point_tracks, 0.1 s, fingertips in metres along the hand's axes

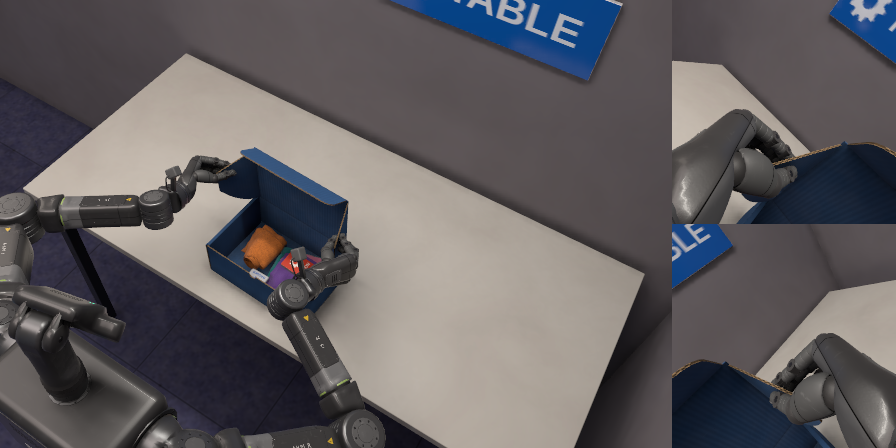R 10 37 1510, 2 -58 81, 100 6 1, 0, tips 16 36 124, 22 50 125, 4 50 124, -13 48 121, -28 49 109. L -260 -132 1620, 88 -5 47, 33 77 -55, 0, tips 15 -38 124, 21 -51 125, 4 -52 125, -12 -51 121, -28 -49 109. Base. Camera 2297, 4 -59 -81
0: (338.6, 272.9, 1.412)
1: (335.2, 238.9, 1.510)
2: (343.9, 239.4, 1.510)
3 thumb: (0.016, 0.036, 0.124)
4 index: (0.022, 0.050, 0.125)
5 middle: (0.004, 0.050, 0.124)
6 ring: (-0.013, 0.048, 0.121)
7 little: (-0.028, 0.049, 0.109)
10: (179.9, 169.7, 1.564)
11: (229.6, 172.1, 1.615)
12: (227.6, 166.1, 1.626)
13 thumb: (0.015, -0.038, 0.124)
14 index: (0.021, -0.051, 0.125)
15 middle: (0.004, -0.052, 0.125)
16 ring: (-0.012, -0.051, 0.121)
17 little: (-0.028, -0.049, 0.109)
base: (0.000, 0.000, 0.000)

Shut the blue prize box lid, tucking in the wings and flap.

0: (331.0, 272.7, 1.413)
1: (331.0, 238.8, 1.511)
2: (339.9, 239.7, 1.511)
3 thumb: (0.017, 0.054, 0.117)
4 index: (0.020, 0.041, 0.122)
5 middle: (0.004, 0.049, 0.123)
6 ring: (-0.012, 0.047, 0.120)
10: (181.4, 175.3, 1.556)
11: (230.7, 175.3, 1.610)
12: (228.2, 169.5, 1.621)
13 thumb: (0.017, -0.054, 0.118)
14 index: (0.020, -0.043, 0.122)
15 middle: (0.004, -0.048, 0.123)
16 ring: (-0.013, -0.049, 0.120)
17 little: (-0.027, -0.048, 0.109)
